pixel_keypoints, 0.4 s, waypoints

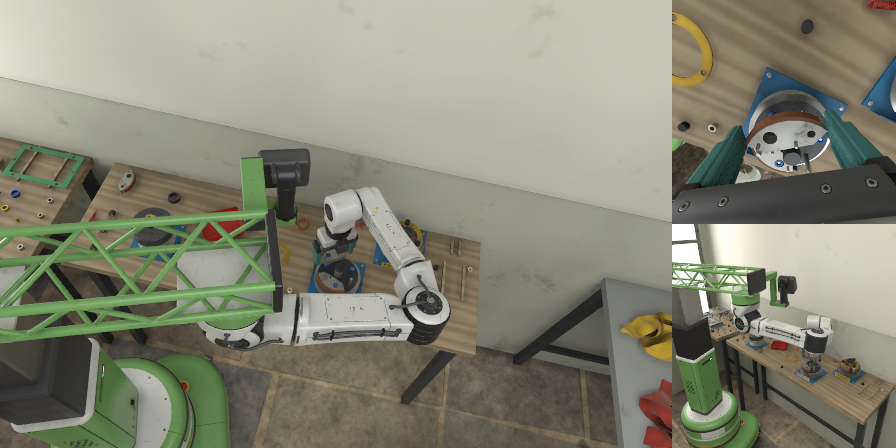R -8 81 1389, -10 53 84, 91 -29 29, 89. Base. Camera 1313, 10 -53 -84

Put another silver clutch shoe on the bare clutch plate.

R501511506479553506512536505 B500500500
